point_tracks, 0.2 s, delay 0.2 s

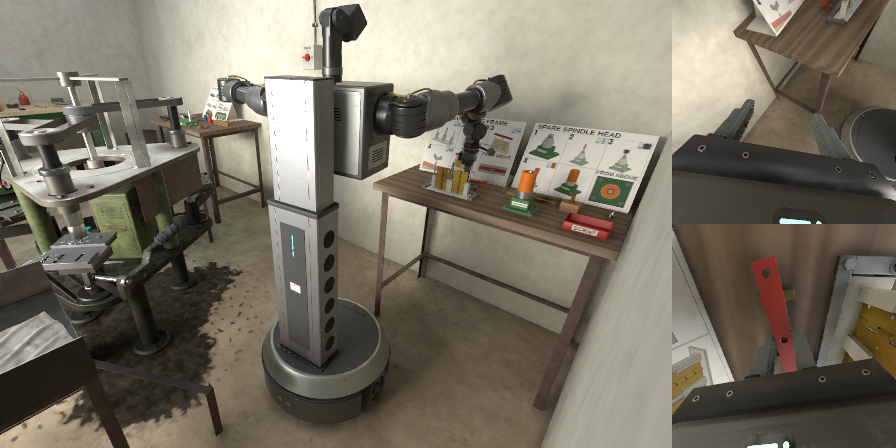R 579 -205 1519, -1 90 44, -47 39 -79, 24. L -23 -455 1661, 77 55 31, -25 72 -65, 79. Base. Camera 1330, 0 -90 -44
0: (469.9, 150.2, 1.466)
1: (465.8, 175.5, 1.536)
2: (464.1, 178.3, 1.502)
10: (310.7, 113.6, 1.624)
11: (327.5, 135.3, 1.629)
12: (332.8, 124.2, 1.694)
base: (0.000, 0.000, 0.000)

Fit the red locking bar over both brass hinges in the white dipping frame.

0: (473.3, 127.6, 1.423)
1: (468.5, 155.4, 1.484)
2: (467.7, 156.4, 1.469)
10: (310.5, 113.5, 1.623)
11: (327.3, 135.3, 1.629)
12: (332.7, 124.2, 1.693)
